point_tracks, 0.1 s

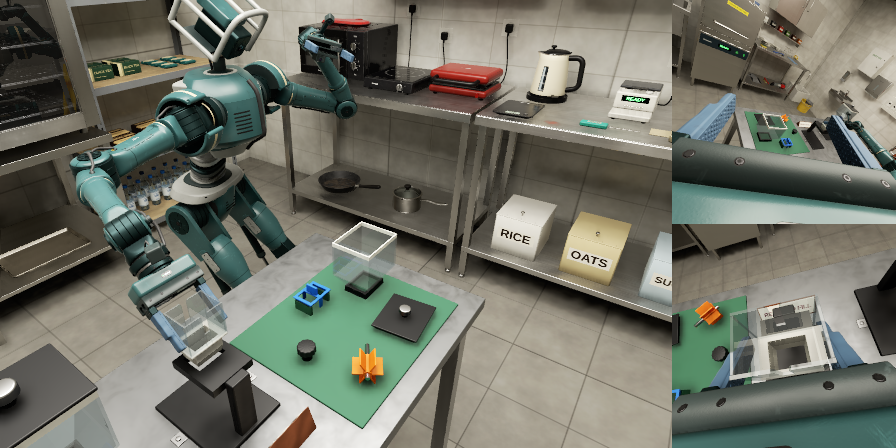R -229 178 757, 61 79 -6, -60 41 -68, 76. L -8 -508 1337, 39 52 -76, -88 -4 -48, 110. Base. Camera 738, -2 -86 -51
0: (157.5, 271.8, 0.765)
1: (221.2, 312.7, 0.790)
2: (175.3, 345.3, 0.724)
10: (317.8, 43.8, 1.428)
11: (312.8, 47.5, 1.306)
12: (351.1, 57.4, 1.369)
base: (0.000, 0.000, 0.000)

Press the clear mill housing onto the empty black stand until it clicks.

0: (160.1, 281.6, 0.775)
1: (220.9, 323.2, 0.797)
2: (180.4, 352.8, 0.738)
10: (317.8, 43.9, 1.429)
11: (312.8, 47.6, 1.306)
12: (351.1, 57.4, 1.369)
